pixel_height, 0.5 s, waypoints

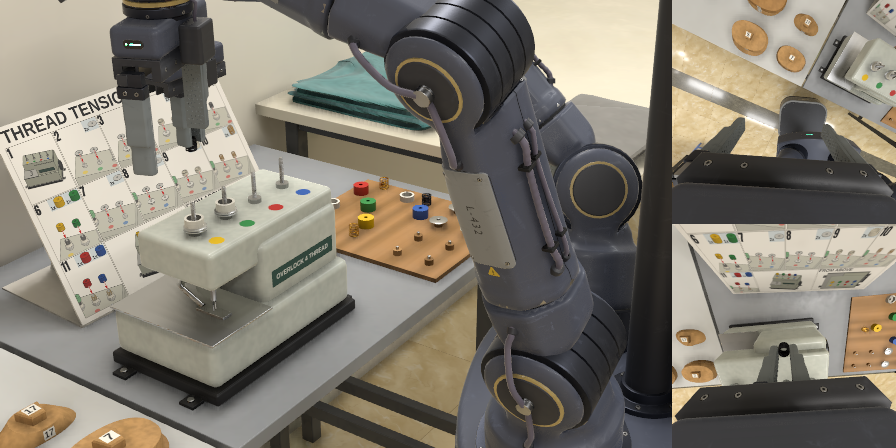R -216 547 1431, 0 100 0, 60 0 80, 16. L -166 378 982, 0 100 0, 28 0 96, 110. Base. Camera 808, -1 43 90, 100 3 0

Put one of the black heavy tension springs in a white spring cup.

R187164275500500500493 L171137430500500500500
